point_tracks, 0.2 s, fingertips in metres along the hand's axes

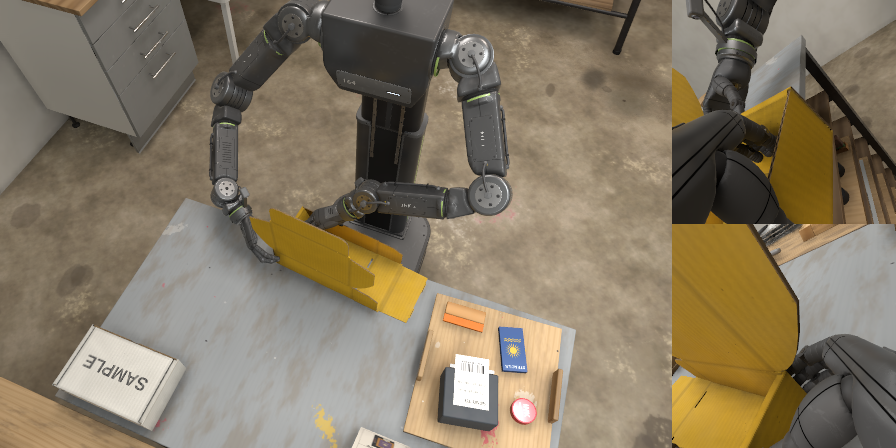R -152 55 1365, 93 29 23, -21 93 -30, 68, tips 11 -2 104, 18 78 105, 3 79 105, -10 79 102, -23 80 90. L -37 12 1417, -13 53 84, 99 2 14, 81, tips 14 11 102, 17 -78 107, 3 -89 106, -10 -90 102, -23 -87 86. Base. Camera 2109, -1 -53 -85
0: (234.4, 230.6, 1.337)
1: (282.1, 228.3, 1.378)
2: (274.0, 259.0, 1.352)
3 thumb: (0.011, -0.002, 0.104)
4 index: (0.018, 0.078, 0.105)
5 middle: (0.003, 0.079, 0.105)
6 ring: (-0.010, 0.079, 0.102)
7 little: (-0.023, 0.080, 0.090)
10: (326.6, 202.9, 1.317)
11: (339.7, 227.6, 1.424)
12: (303.7, 226.9, 1.410)
13 thumb: (0.014, 0.011, 0.102)
14 index: (0.017, -0.078, 0.107)
15 middle: (0.003, -0.089, 0.106)
16 ring: (-0.010, -0.090, 0.102)
17 little: (-0.023, -0.087, 0.086)
base: (0.000, 0.000, 0.000)

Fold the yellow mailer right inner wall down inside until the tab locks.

0: (236.2, 231.3, 1.338)
1: (283.7, 229.6, 1.379)
2: (275.7, 259.3, 1.352)
3 thumb: (0.013, 0.001, 0.104)
4 index: (0.018, 0.079, 0.105)
10: (318.4, 204.5, 1.336)
11: (335.8, 227.8, 1.441)
12: (300.5, 228.7, 1.436)
13 thumb: (0.012, 0.009, 0.103)
14 index: (0.019, -0.078, 0.107)
